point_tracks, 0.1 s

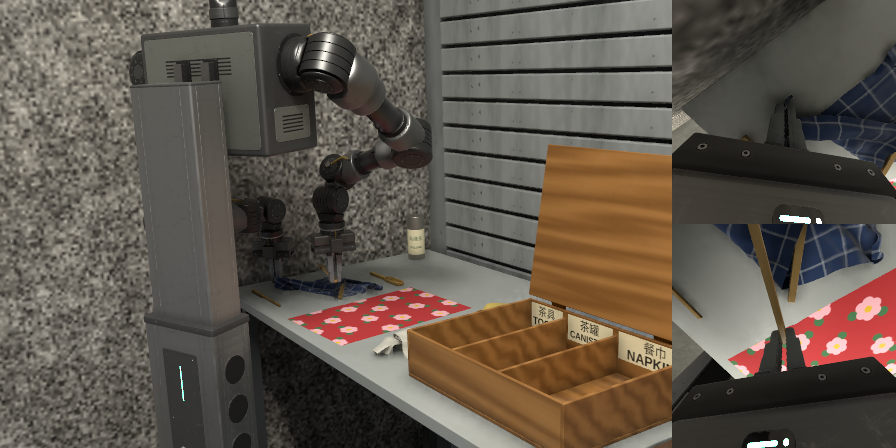R -3 141 2067, 5 98 21, 96 -10 24, 8. L -171 157 2260, 8 95 31, 96 1 -28, 3. Base. Camera 639, -6 -98 -21
0: (331.4, 232.0, 2.042)
1: (328.8, 276.8, 2.063)
2: (339.0, 275.6, 2.070)
10: (271.4, 238.3, 2.223)
11: (279.5, 277.6, 2.257)
12: (272.1, 277.3, 2.263)
base: (0.000, 0.000, 0.000)

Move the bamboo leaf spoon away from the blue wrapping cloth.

0: (331.1, 231.2, 2.037)
1: (330.0, 276.1, 2.059)
2: (337.2, 275.1, 2.065)
10: (271.3, 238.3, 2.223)
11: (279.9, 277.5, 2.256)
12: (271.5, 277.3, 2.263)
